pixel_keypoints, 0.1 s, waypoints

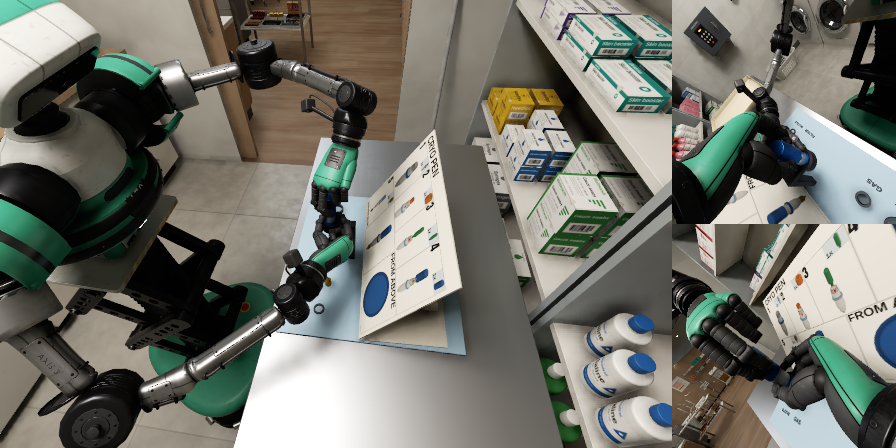R -12 -14 716, -16 -70 69, 99 -15 8, 10, tips 16 29 124, 16 64 125, 6 45 63, -10 43 56, -22 42 51. L -15 -45 687, 4 64 77, 46 -69 55, 21, tips 15 -28 125, 24 -65 125, 6 -64 125, -10 -43 56, -22 -42 51. Base. Camera 704, -3 -64 -77

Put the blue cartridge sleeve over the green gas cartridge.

R503550501489490501498488500t502520494i502480493m500500500r500499500l501499501 L489405501498468486486470515t500480494i498510497m500510496r500500500l500500500 B500500500
